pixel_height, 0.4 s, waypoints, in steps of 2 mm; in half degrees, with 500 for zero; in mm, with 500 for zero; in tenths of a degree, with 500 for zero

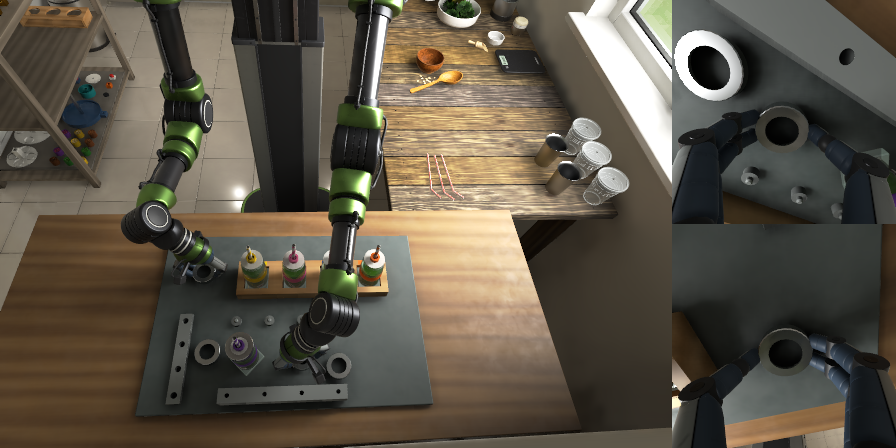R -282 929 394, -1 100 0, -99 -1 14, 50, tips 0 -33 145, 12 34 146, -12 34 147. L -23 928 184, 0 100 0, -89 0 -46, 50, tips 0 33 145, 12 -34 146, -12 -35 146. Base. Camera 1808, 5 86 51, 100 -6 0

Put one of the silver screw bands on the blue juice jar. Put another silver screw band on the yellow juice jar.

R203269443500500500485t500516496i500486497m500487497 L300355443500500500485t500484496i500514497m500515497 B500500500
